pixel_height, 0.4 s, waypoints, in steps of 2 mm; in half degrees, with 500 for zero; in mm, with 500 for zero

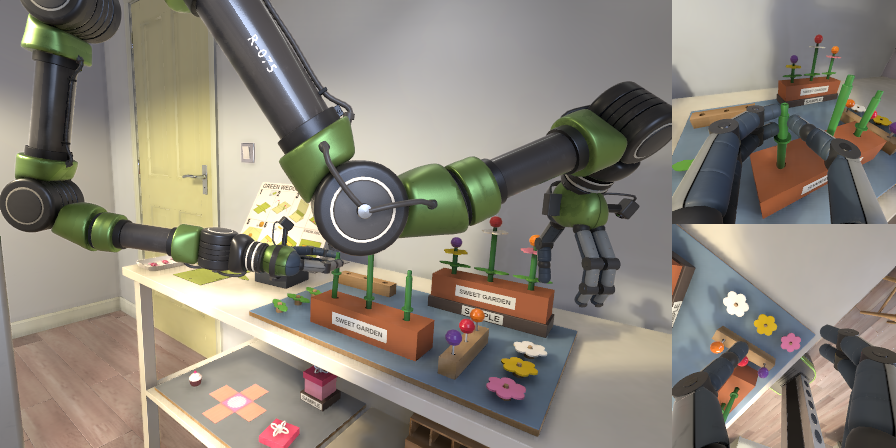R 344 168 537, 0 100 0, 9 0 -100, 79, tips 0 -49 146, 12 47 147, -12 47 147. L 1 207 770, 89 12 45, 45 4 -89, 7, tips 0 12 146, 12 -12 147, -12 -12 147. Camera 1114, 0 16 99, 100 -3 0

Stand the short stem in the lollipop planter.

R565282473500500500501t500500500i500500500m500500500 L333261453500500500493t500496498i500504499m500504499
